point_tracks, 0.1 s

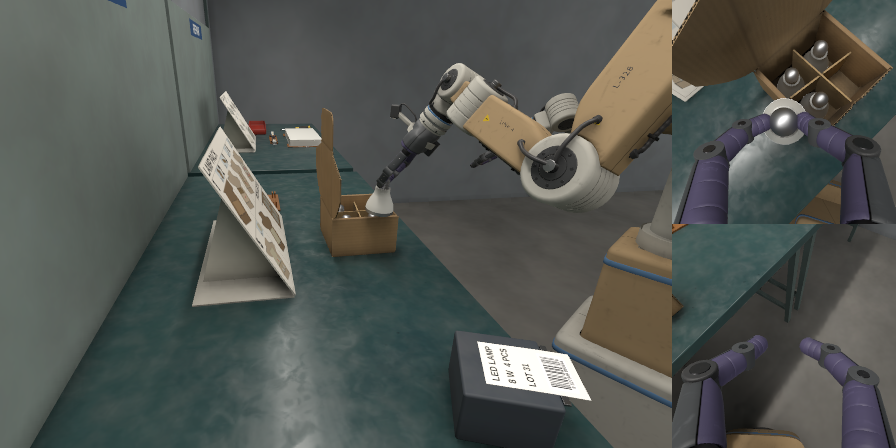R 403 -172 1065, -54 37 76, 72 -26 64, 30, tips 0 -24 146, 0 23 147. L 107 -95 822, -52 64 57, 50 -32 81, 19, tips 0 18 146, 0 -18 146. Base. Camera 422, 2 -92 -39
0: (518.0, 138.4, 0.974)
1: (474.8, 162.7, 1.049)
2: (483.4, 160.0, 1.081)
3: (0.000, -0.024, 0.146)
4: (0.000, 0.023, 0.147)
10: (420.6, 136.4, 0.753)
11: (388.2, 177.1, 0.838)
12: (381.1, 181.3, 0.806)
13: (0.000, 0.018, 0.146)
14: (0.000, -0.018, 0.146)
base: (0.000, 0.000, 0.000)

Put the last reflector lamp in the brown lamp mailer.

0: (518.1, 138.3, 0.975)
1: (474.9, 162.7, 1.049)
2: (483.4, 160.0, 1.081)
10: (420.1, 127.1, 0.799)
11: (389.4, 167.7, 0.879)
12: (385.0, 170.0, 0.859)
13: (0.000, 0.003, 0.140)
14: (0.000, 0.003, 0.137)
